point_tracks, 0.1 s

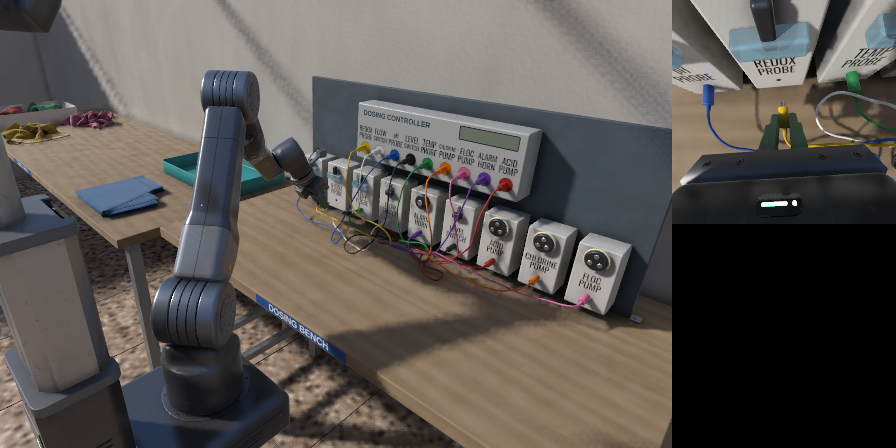R -44 -65 1425, 38 59 71, 71 30 -64, 13. Base. Camera 615, 1 -90 -43
0: (304.8, 177.4, 1.340)
1: (317.6, 201.0, 1.436)
2: (324.9, 203.9, 1.415)
base: (0.000, 0.000, 0.000)

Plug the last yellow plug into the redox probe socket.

0: (306.6, 177.0, 1.348)
1: (320.6, 201.0, 1.440)
2: (325.0, 202.7, 1.427)
